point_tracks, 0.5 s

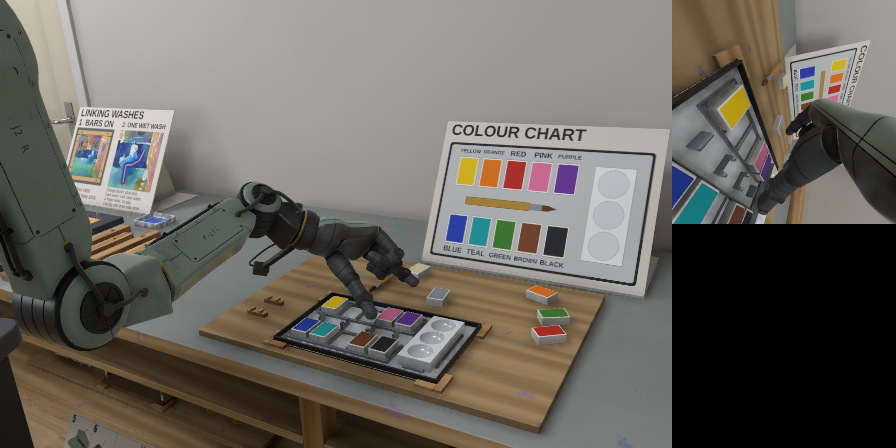R 91 113 1044, 66 72 -22, 60 -33 73, 75, tips 20 -9 148, 20 117 150, 7 53 90, -13 48 80. Camera 1348, -8 -94 -33
0: (341.6, 239.3, 1.071)
1: (373.9, 304.1, 1.010)
2: (405.0, 280.4, 1.079)
3: (0.020, -0.009, 0.148)
4: (0.020, 0.117, 0.150)
5: (0.007, 0.053, 0.090)
6: (-0.013, 0.048, 0.080)

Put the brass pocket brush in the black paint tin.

0: (358.1, 225.1, 1.099)
1: (372.1, 294.7, 1.056)
2: (404.8, 280.8, 1.094)
3: (0.020, 0.005, 0.148)
4: (0.020, 0.097, 0.142)
